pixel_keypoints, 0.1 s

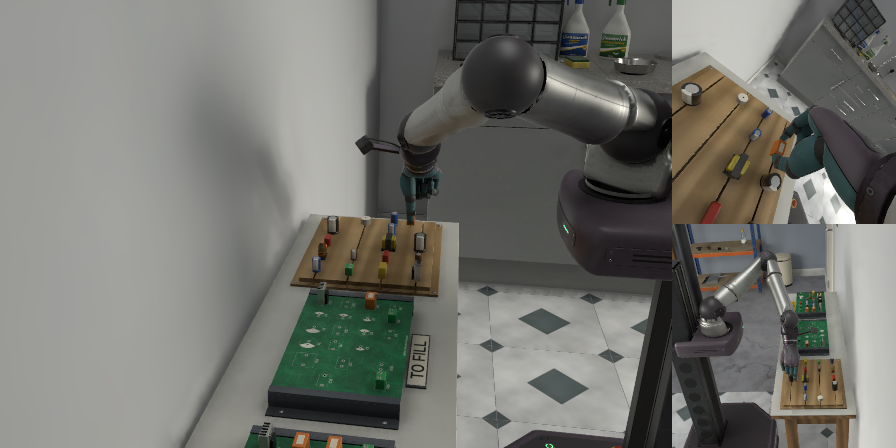R 152 -23 1379, 1 90 43, 16 -42 89, 11, tips 15 28 124, 16 64 125, 7 45 63, -10 42 56, -22 42 51. Base. Camera 586, -1 -92 -39

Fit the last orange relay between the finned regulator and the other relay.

R563413455561503460562496453t501514496i502486496m500500500r500500500l500500500
